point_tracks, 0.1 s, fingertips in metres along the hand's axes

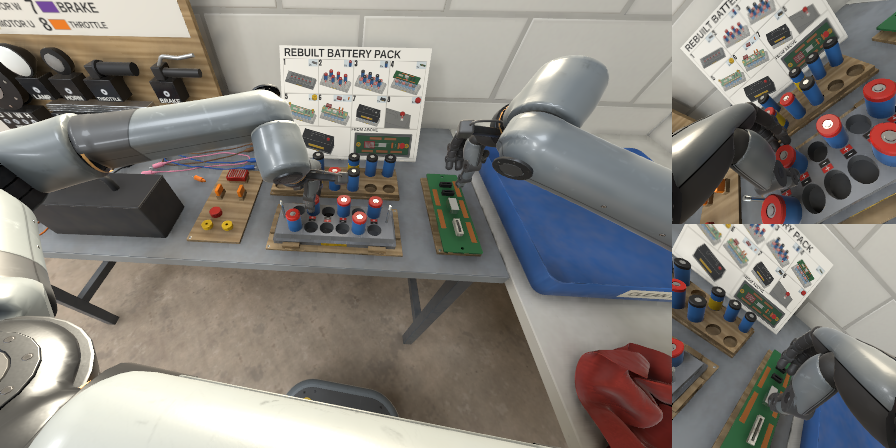R 250 -107 509, 1 62 78, 6 -78 62, 37, tips 17 20 123, 26 73 125, 6 74 125, -13 40 67. L -55 -59 576, 0 63 78, -6 78 -62, 35, tips 17 -21 124, 26 -73 125, 6 -72 124, -13 -41 59. Base. Head 9 52. Camera 496, 0 -62 -78
0: (483.8, 114.6, 0.415)
1: (460.1, 180.2, 0.491)
2: (453.4, 162.3, 0.527)
3 thumb: (0.017, 0.020, 0.123)
4 index: (0.026, 0.073, 0.125)
5 middle: (0.006, 0.074, 0.125)
6 ring: (-0.013, 0.040, 0.067)
10: (306.8, 154.4, 0.482)
11: (310.0, 206.5, 0.559)
12: (312.9, 189.6, 0.593)
13 thumb: (0.017, -0.021, 0.124)
14 index: (0.026, -0.073, 0.125)
15 middle: (0.006, -0.072, 0.124)
16 ring: (-0.013, -0.041, 0.059)
base: (0.000, 0.000, 0.000)
head: (0.158, 0.901)

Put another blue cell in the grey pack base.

0: (483.8, 114.6, 0.415)
1: (460.1, 180.2, 0.491)
2: (453.4, 162.2, 0.527)
3 thumb: (0.017, 0.021, 0.123)
4 index: (0.026, 0.073, 0.124)
5 middle: (0.006, 0.073, 0.125)
10: (306.1, 148.3, 0.472)
11: (309.5, 202.5, 0.548)
12: (312.6, 185.0, 0.583)
13 thumb: (0.017, -0.020, 0.124)
14 index: (0.026, -0.074, 0.125)
15 middle: (0.006, -0.073, 0.124)
16 ring: (-0.013, -0.040, 0.065)
